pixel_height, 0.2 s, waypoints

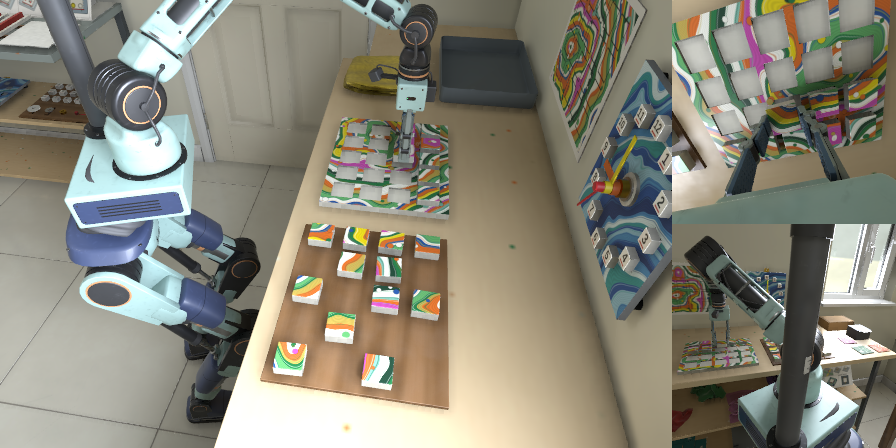R 158 645 906, 0 100 -1, 13 1 99, 47. Camera 712, 0 70 71, 100 1 0

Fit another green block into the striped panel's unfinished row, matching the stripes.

R404144065501503500492
